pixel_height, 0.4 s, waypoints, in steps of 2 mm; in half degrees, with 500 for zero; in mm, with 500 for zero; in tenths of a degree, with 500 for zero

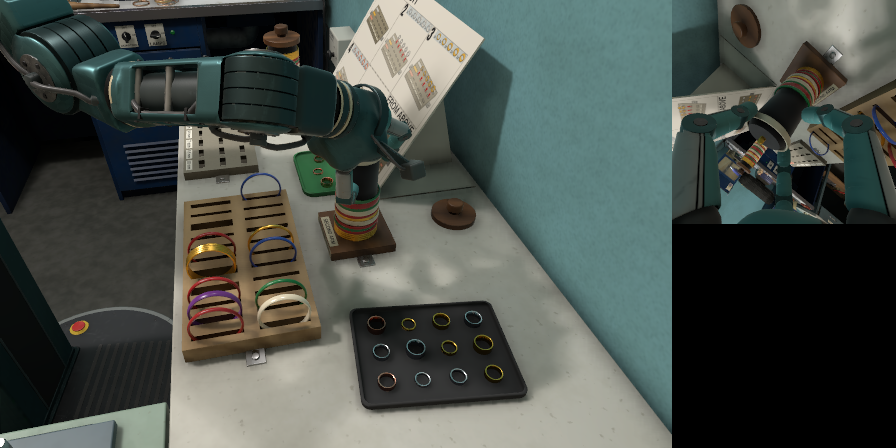R 30 359 553, 12 82 56, -93 29 -22, 64, tips 0 -44 153, 28 16 150, -38 22 152. Base. Camera 1325, 1 64 77, 100 -1 0

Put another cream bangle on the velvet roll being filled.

R354189463499499501486t500507499i500500501m509495499
